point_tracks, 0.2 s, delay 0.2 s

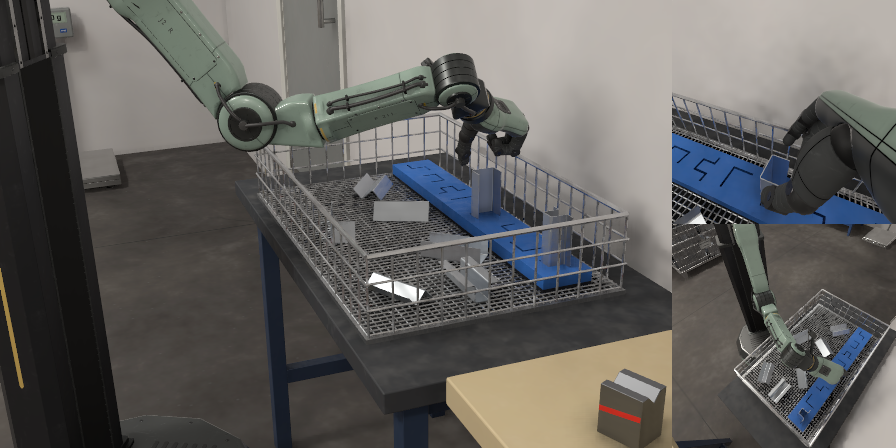R 276 -134 1613, -9 61 79, 92 -25 29, 41, tips 19 14 149, 19 98 150, 8 52 89, -13 49 79. Base. Camera 644, -4 -93 -36
0: (499.0, 104.7, 1.519)
1: (469.3, 154.7, 1.604)
2: (498.2, 147.3, 1.622)
3: (0.019, 0.014, 0.149)
4: (0.019, 0.098, 0.150)
5: (0.008, 0.052, 0.089)
6: (-0.013, 0.049, 0.079)
base: (0.000, 0.000, 0.000)

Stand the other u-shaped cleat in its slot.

0: (475.9, 105.2, 1.510)
1: (464.2, 170.3, 1.566)
2: (488.4, 157.0, 1.593)
3: (0.019, 0.015, 0.149)
